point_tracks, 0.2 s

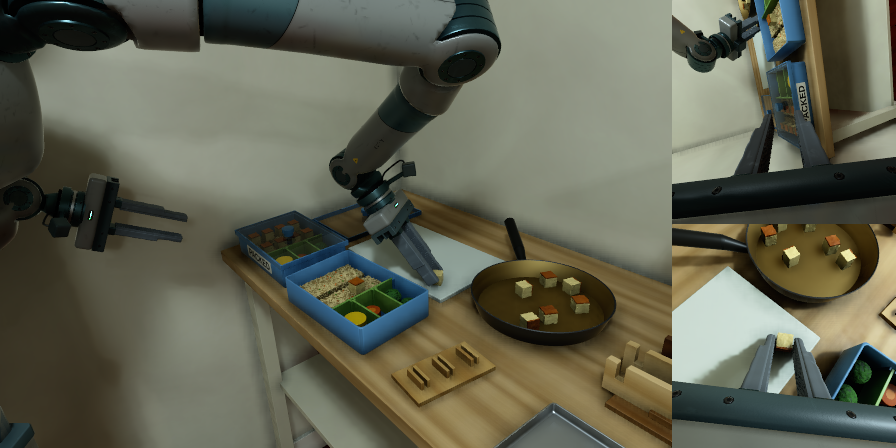R 187 96 929, 60 79 11, -39 41 -83, 26. L -305 6 924, 85 19 49, -30 94 18, 30. Base. Camera 512, -9 -91 -41
0: (395.2, 223.4, 0.916)
1: (434.2, 266.7, 0.948)
2: (428.9, 278.5, 0.910)
10: (109.2, 213.9, 0.865)
11: (173.5, 238.1, 0.928)
12: (179.9, 213.9, 0.919)
base: (0.000, 0.000, 0.000)

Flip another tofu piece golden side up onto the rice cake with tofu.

0: (395.1, 223.6, 0.916)
1: (433.9, 267.3, 0.947)
2: (428.9, 278.3, 0.911)
10: (109.2, 213.9, 0.865)
11: (173.6, 238.1, 0.928)
12: (180.0, 213.9, 0.919)
